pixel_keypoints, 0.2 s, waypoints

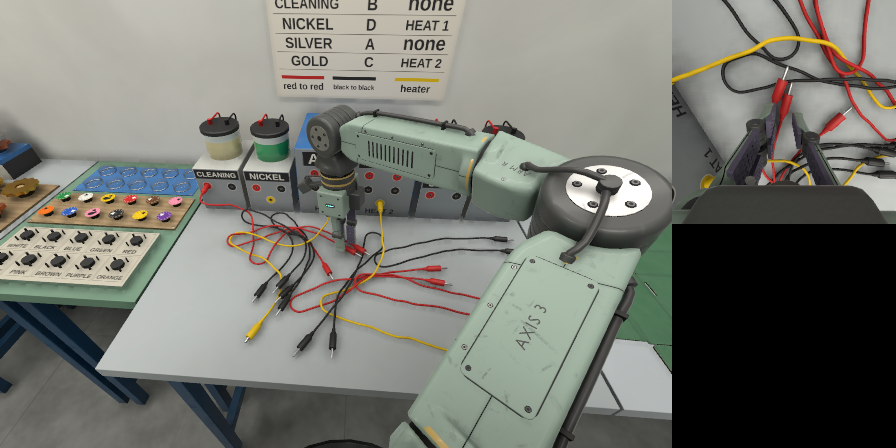R 15 34 671, 8 77 64, -39 61 -69, 21. Base. Camera 1300, 0 -75 -66

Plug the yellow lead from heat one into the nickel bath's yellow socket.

R502453507508514501502529509 B500500500
